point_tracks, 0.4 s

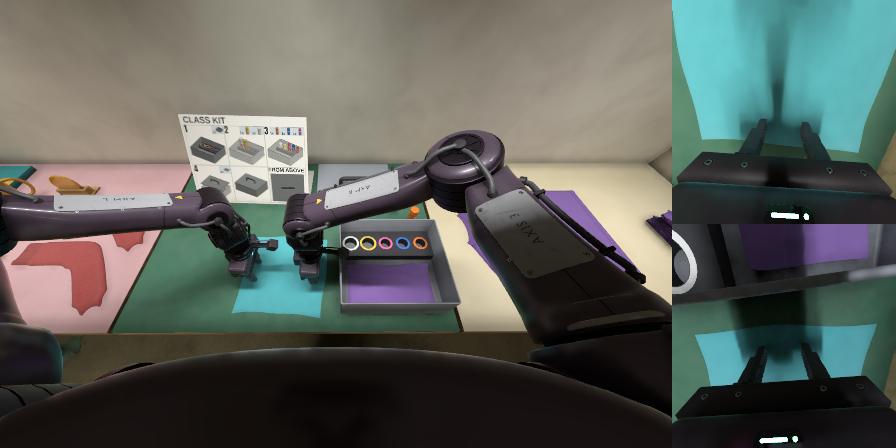R -67 146 682, 0 57 82, -3 82 -57, 49. L -247 139 686, 0 57 82, -4 82 -57, 48. Base. Head 0 55. Camera 660, 0 -57 -82
0: (309.2, 252.7, 0.583)
1: (314.0, 260.5, 0.702)
2: (311.9, 281.8, 0.663)
10: (240.7, 249.8, 0.587)
11: (251.4, 279.2, 0.666)
12: (256.9, 258.3, 0.705)
base: (0.000, 0.000, 0.000)
head: (-0.001, 0.959)

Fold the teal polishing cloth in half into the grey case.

0: (309.6, 254.3, 0.591)
1: (314.2, 261.7, 0.709)
2: (312.2, 282.8, 0.670)
10: (242.0, 251.7, 0.595)
11: (252.4, 280.5, 0.674)
12: (257.8, 259.8, 0.713)
